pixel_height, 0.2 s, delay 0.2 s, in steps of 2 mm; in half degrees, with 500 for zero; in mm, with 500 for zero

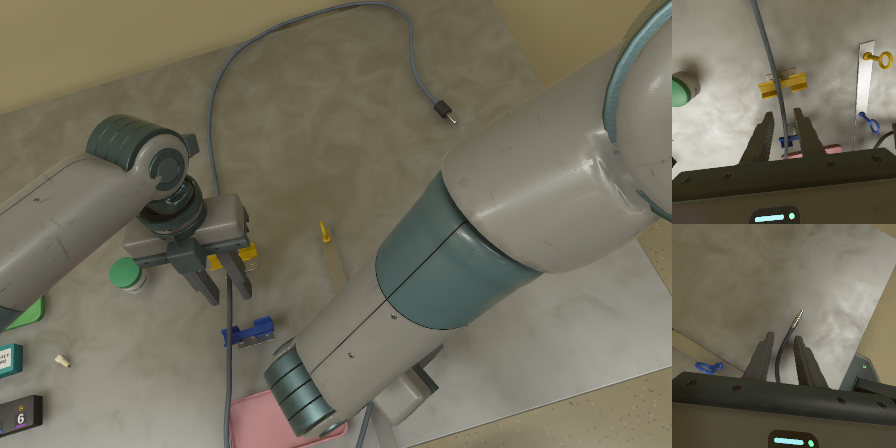R 34 642 128, 39 87 31, 62 0 -78, 33. L -221 612 191, 3 98 -21, 99 0 16, 34. Camera 1521, -11 90 42, 99 12 0

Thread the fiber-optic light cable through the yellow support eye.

R420337438500500500500 L228290455500500500500
